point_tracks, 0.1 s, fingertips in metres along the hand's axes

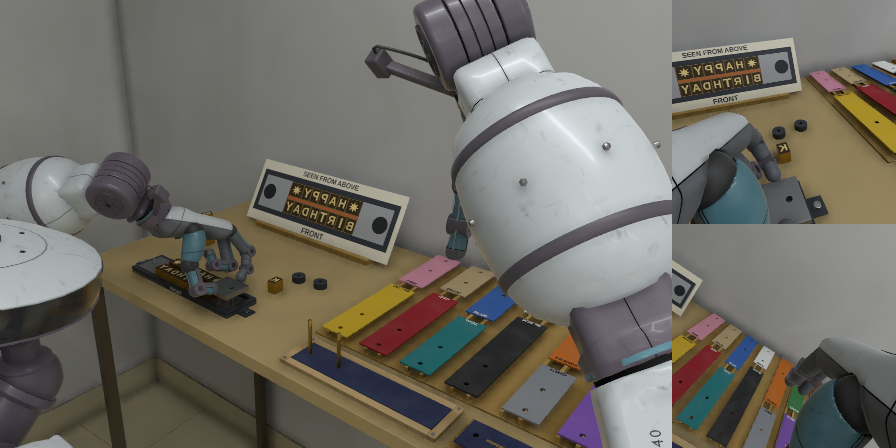R 173 1 725, -1 92 38, 64 -29 71, 119, tips 21 -14 152, 30 130 154, 6 130 155. L -187 111 1111, 33 94 7, -63 27 -73, 28, tips 24 -25 134, 24 -91 136, 9 -56 79. Base. Camera 562, 1 -92 -38
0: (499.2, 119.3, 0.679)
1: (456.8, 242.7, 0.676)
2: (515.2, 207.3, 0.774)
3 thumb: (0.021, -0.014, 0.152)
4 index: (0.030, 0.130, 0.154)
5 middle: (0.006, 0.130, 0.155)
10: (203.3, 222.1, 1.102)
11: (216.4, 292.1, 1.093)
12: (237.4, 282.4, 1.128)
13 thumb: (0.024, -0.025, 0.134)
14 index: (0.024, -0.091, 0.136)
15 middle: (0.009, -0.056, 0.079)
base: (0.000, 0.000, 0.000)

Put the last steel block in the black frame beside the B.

0: (499.4, 119.3, 0.679)
1: (457.0, 242.8, 0.675)
2: (515.3, 207.4, 0.774)
10: (203.1, 222.5, 1.103)
11: (219.7, 290.8, 1.100)
12: (234.1, 284.2, 1.124)
13 thumb: (0.025, -0.038, 0.130)
14 index: (0.026, -0.078, 0.131)
15 middle: (0.009, -0.056, 0.080)
